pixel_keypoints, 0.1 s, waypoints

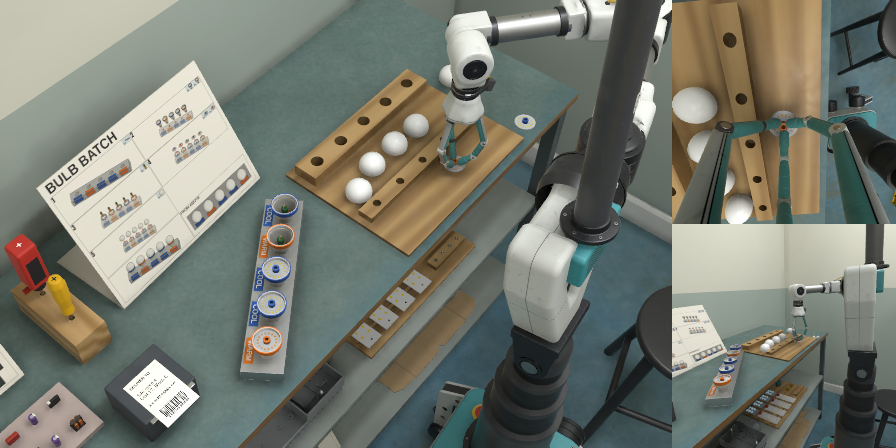R 259 -139 1941, 0 62 79, 26 76 -60, 9, tips 0 -12 199, 9 5 199, -10 6 199. Base. Camera 1488, 0 -61 -79

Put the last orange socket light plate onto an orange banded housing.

R587361475581415474585425477t500506498i492495497m507496497 B500500500
